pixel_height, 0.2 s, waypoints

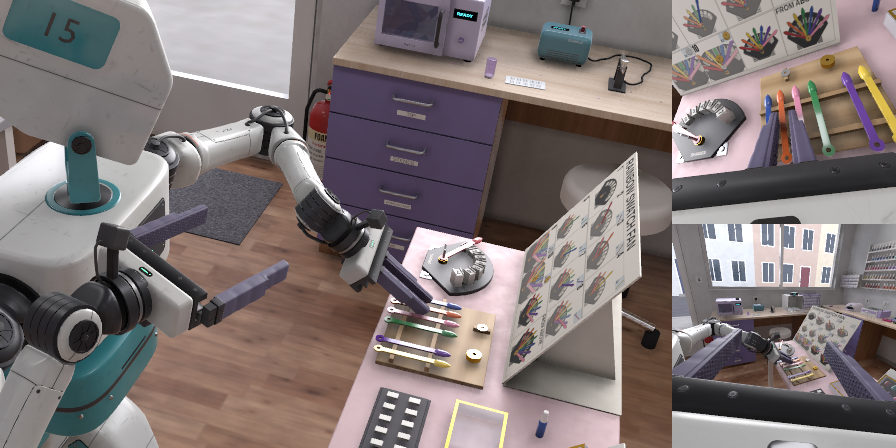R -66 612 905, 61 7 79, 78 12 -62, 128. L 239 929 1233, 77 64 -6, -25 21 -94, 16. Base. Camera 963, 5 53 84, 100 -9 0

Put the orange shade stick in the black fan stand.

L422301034486500504500
